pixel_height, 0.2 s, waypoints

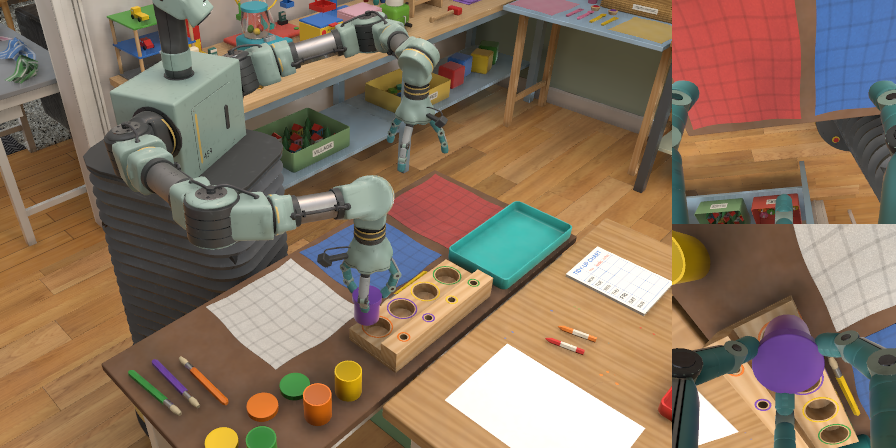R 56 886 980, 0 100 0, 21 0 98, 52, tips 0 -31 146, 32 19 146, -29 18 146. L 183 807 1426, 0 100 0, -39 0 -92, 142, tips 0 82 147, 71 -41 147, -71 -41 147. Base. Camera 1009, -1 59 81, 100 1 0

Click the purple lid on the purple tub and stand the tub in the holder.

R367295123500500500485t501522491i467483485m530485485 L411150202 B505508501
